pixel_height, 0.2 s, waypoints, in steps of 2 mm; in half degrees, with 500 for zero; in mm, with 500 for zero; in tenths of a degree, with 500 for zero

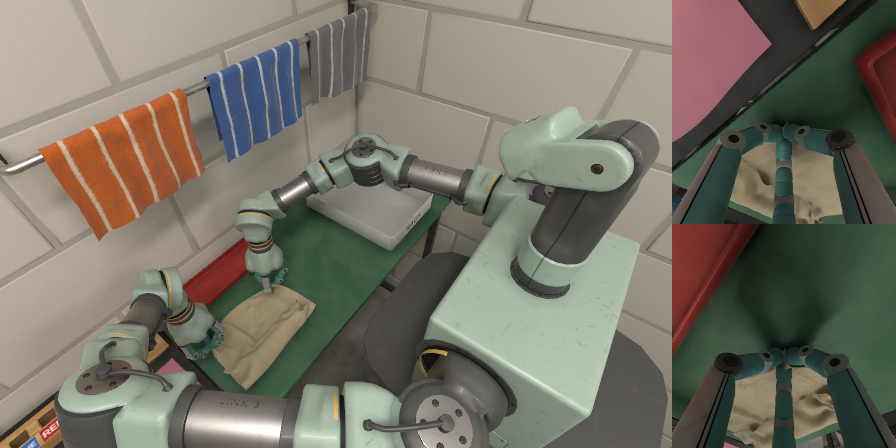R -195 793 544, 1 99 -10, 92 -5 -39, 2, tips 0 -9 143, 8 5 144, -7 4 144. L -319 793 385, 10 99 2, -66 5 75, 1, tips 0 9 143, 7 -4 143, -8 -5 143. Base. Camera 1625, -2 72 70, 100 3 0

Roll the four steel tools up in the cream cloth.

R270287414500500500528t500524483i469482471m532482470 L209345415500500500526t500477484i471517473m530518472 B500500500
